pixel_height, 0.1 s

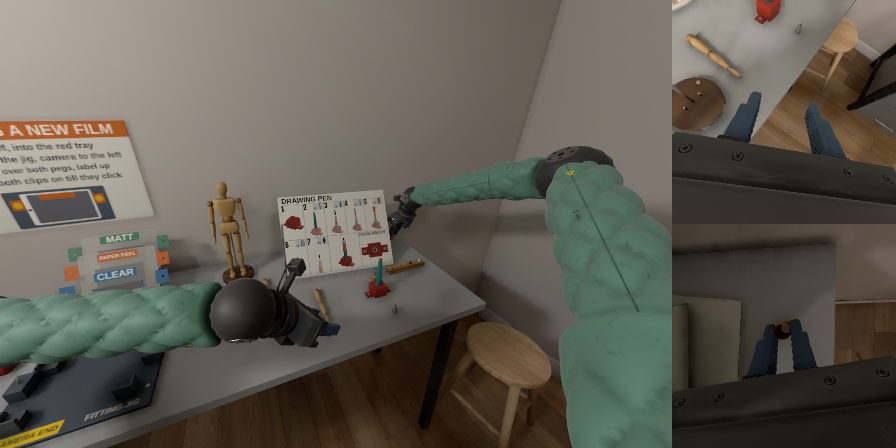R 258 496 993, -22 91 36, 85 0 53, 16. L -25 397 382, 51 67 54, 73 0 -68, 51. Camera 554, 0 42 91, 100 0 0

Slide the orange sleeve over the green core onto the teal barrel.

R401233073500482500493 L323320157
